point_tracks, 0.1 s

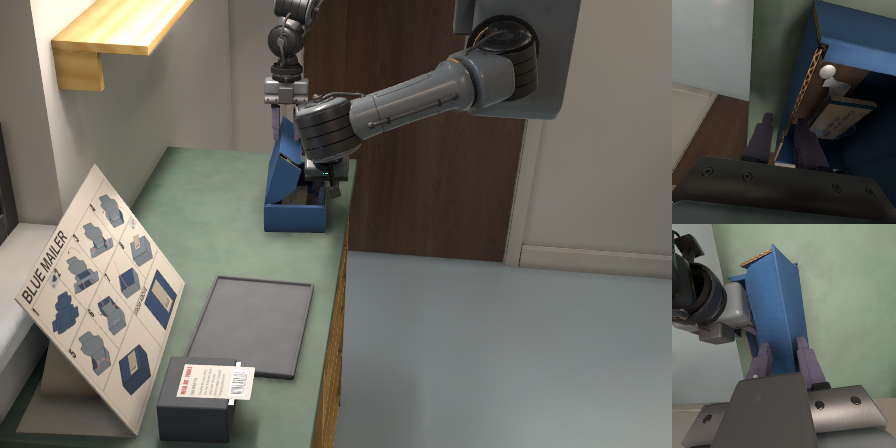R -110 -200 1901, -2 93 36, -100 -2 -2, 34. L -24 -80 1956, -3 48 88, -100 -2 -3, 30. Base. Camera 993, 3 -86 -51
0: (285.7, 79.6, 1.858)
1: (297.8, 133.4, 1.902)
2: (273.3, 133.0, 1.900)
10: (326.0, 159.5, 1.851)
11: (313.8, 187.9, 1.955)
12: (335.5, 188.4, 1.957)
base: (0.000, 0.000, 0.000)

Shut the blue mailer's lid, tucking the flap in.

0: (285.9, 81.3, 1.860)
1: (297.5, 135.1, 1.904)
2: (273.6, 134.6, 1.902)
10: (328.1, 153.5, 1.807)
11: (315.5, 183.4, 1.911)
12: (337.7, 183.9, 1.912)
